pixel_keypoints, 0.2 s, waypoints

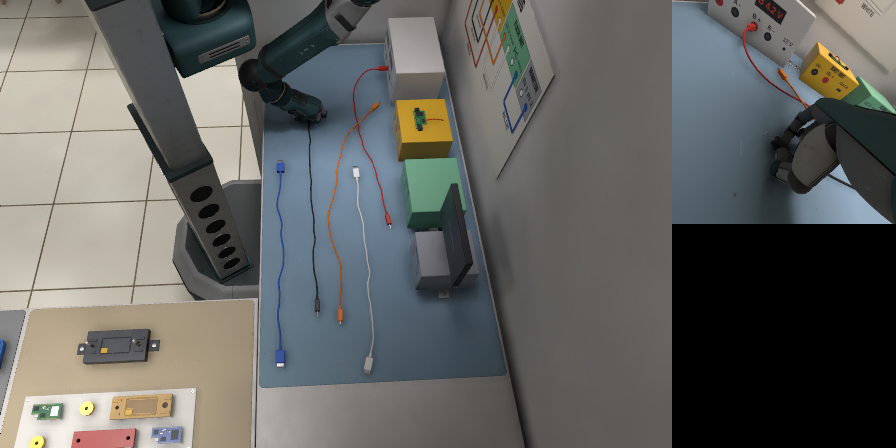R -73 -286 1368, 4 36 93, 99 10 -8, 0, tips 17 36 106, 19 57 108, 6 45 63. Base. Camera 1076, 1 -47 -88

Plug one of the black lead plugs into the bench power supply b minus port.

R469295515470324517474324518t501509496i501491495m500500500 B500500500
